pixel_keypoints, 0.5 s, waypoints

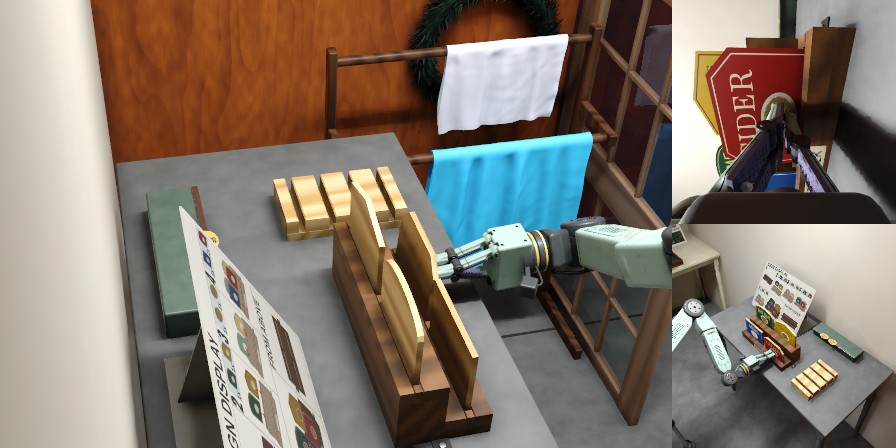R 140 71 1455, -97 18 -15, 4 77 63, 0. Base. Camera 1006, 2 -79 -62

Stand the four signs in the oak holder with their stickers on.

R669548500593556497593582503 B500500500
